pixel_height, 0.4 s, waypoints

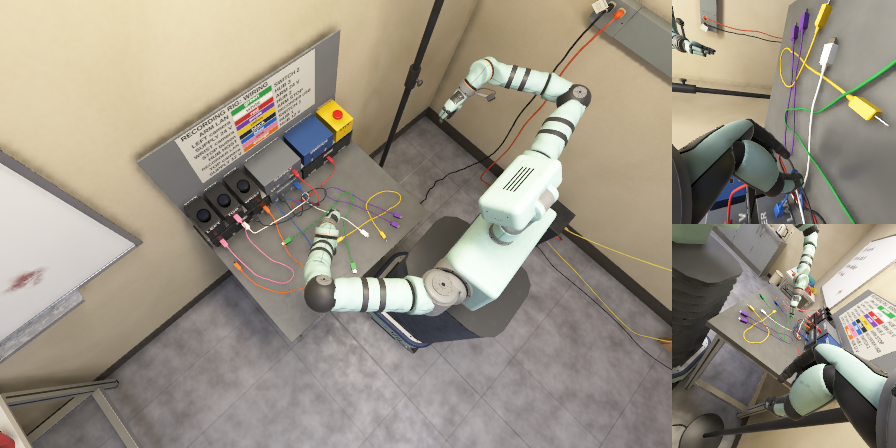R 471 1068 820, 0 100 0, -84 0 -54, 13, tips 12 21 105, 13 57 105, 5 36 62. L 33 1231 478, -40 84 36, -67 0 -74, 13, tips 12 -21 104, 12 -58 106, 5 -36 62. Base. Camera 1304, 5 94 34, 100 -6 0

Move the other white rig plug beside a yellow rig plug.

R445118237500500500499t500500500i500501500m500500500 L364229052496505497501t500500500m500500500 B500500500
